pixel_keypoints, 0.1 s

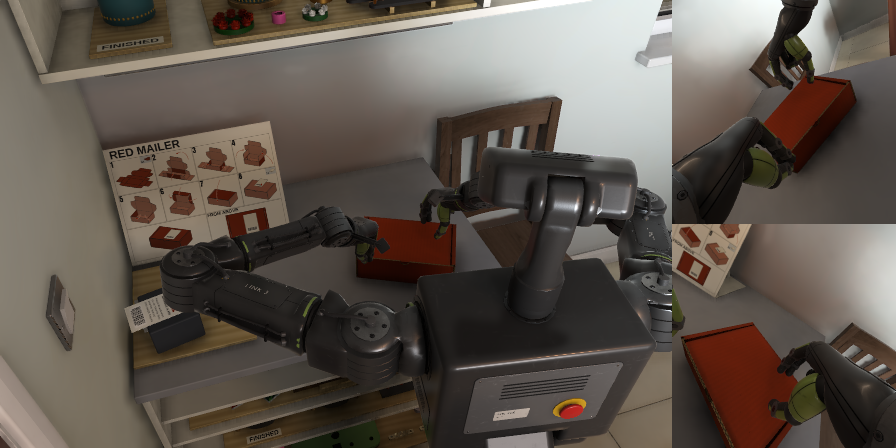R 231 5 1329, -14 73 66, -33 -67 67, 42, tips 15 18 124, 24 73 125, 6 77 125, -10 40 66, -21 39 59. L 69 75 1269, 8 68 72, -48 66 -57, 0, tips 14 -40 124, 24 -48 125, 6 -49 125, -10 -41 61, -21 -40 55. Base. Camera 1794, -3 -75 -66

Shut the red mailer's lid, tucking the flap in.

R611432515606499519592479512t500504500i500495500m500495500r500500500l500500500 L528504512527563509533551512t500497499i501498500m500501500r500500500l500500500 B500500500
